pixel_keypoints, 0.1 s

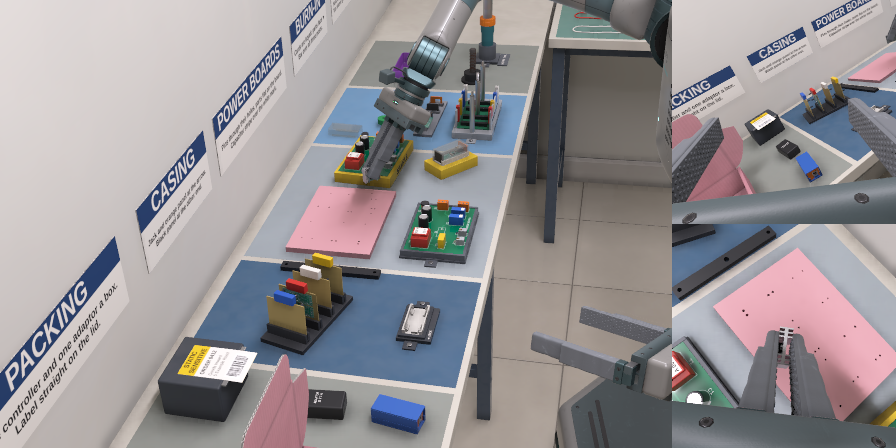R 74 -111 2031, -44 87 24, -46 -44 77, 12. L 311 142 1314, -76 -23 61, 64 -18 74, 128. Base. Camera 1871, -7 -85 -53

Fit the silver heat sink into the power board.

R573344496554427494547422489 L812696500752635500701677500 B500500500
